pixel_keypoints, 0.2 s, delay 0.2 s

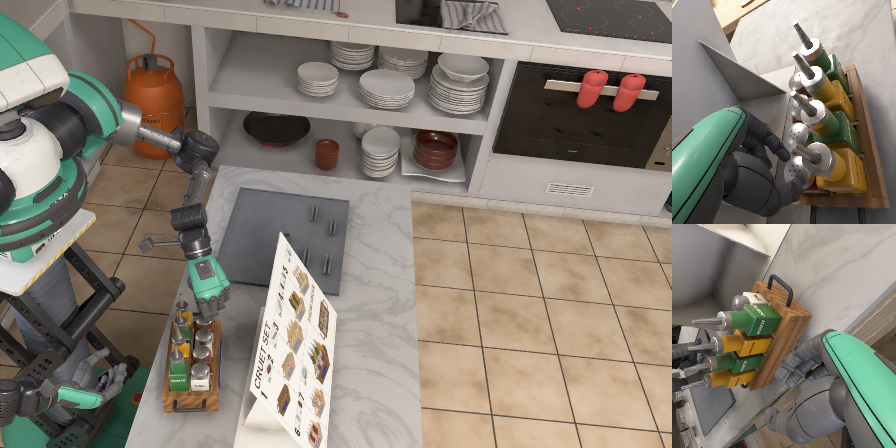R -455 279 1286, 30 -55 78, 56 76 32, 30, tips 15 24 125, 21 70 125, 4 69 125, -12 70 122, -28 72 109. L -295 198 1418, -10 74 67, -50 -61 61, 11, tips 15 -28 124, 15 -65 125, 6 -43 74, -10 -40 66, -22 -39 59. Base. Camera 1232, 9 -75 -66

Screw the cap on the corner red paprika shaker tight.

R240773500267690499286718500t500500500m500500500r500500500l500499500 L366583506364631505375644507t500500500i500500500m500500501r500500501l500500500 B500500500
